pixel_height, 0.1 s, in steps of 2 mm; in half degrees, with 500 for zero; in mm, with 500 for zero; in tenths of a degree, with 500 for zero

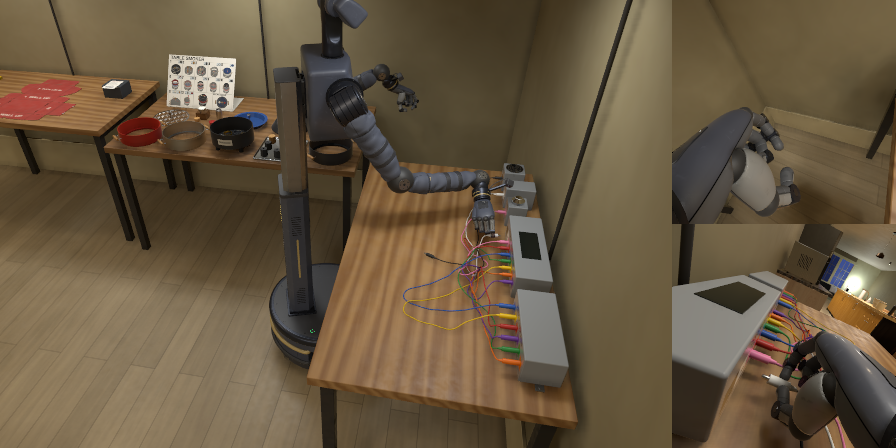R 539 1149 1440, 19 88 -43, -26 -38 -89, 1, tips 17 34 107, 20 55 109, 6 45 62, -10 43 56, -22 42 50. L 319 1008 2175, 18 94 -29, -84 0 -55, 12, tips 17 -27 107, 17 -66 108, 6 -44 74, -10 -40 66, -21 -39 60. Base. Camera 2032, -1 60 80, 100 1 0

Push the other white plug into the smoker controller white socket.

R494237441500500500499t502510495i501489493m500499501r500500500l500500501 L408111512500500500499i500500500m500500500r500500500l500500500 B500500500
